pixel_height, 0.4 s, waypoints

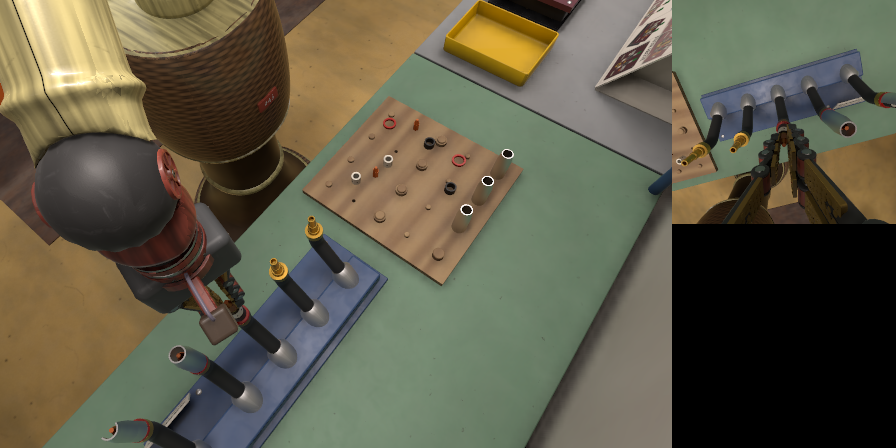R -161 512 146, -1 100 1, -78 0 -62, 9. Camera 711, -4 90 44, 100 5 0

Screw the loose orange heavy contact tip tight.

R227301200500510500515
